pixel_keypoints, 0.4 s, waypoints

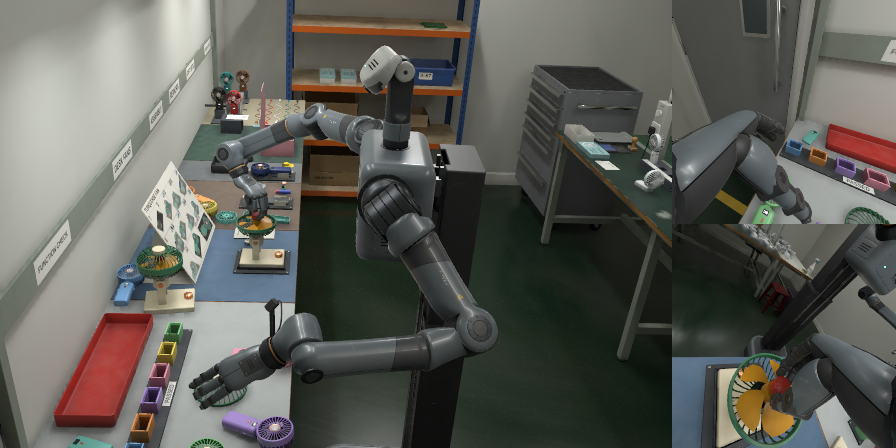R -267 -36 2170, -4 90 44, 77 31 -55, 23, tips 17 25 124, 25 66 125, 6 64 125, -13 40 67. L -239 321 1350, -46 45 76, 74 -28 61, 96, tips 17 13 122, 29 -106 123, 6 -107 125, -18 -107 121. Base. Camera 1128, 4 -90 -44

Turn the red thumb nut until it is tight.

R419433500418481499421485501t501512497i500496499m500495497r500500495 L405702500 B500500500
